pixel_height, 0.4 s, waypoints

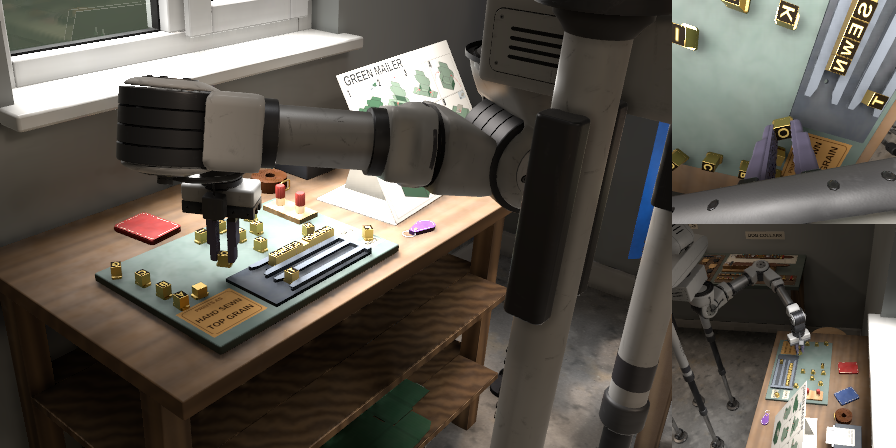R -160 552 1023, -1 100 1, 98 1 -17, 17. Base. Camera 618, 1 44 90, 100 -3 0

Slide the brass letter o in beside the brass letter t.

R271266062500556500483 B500500500
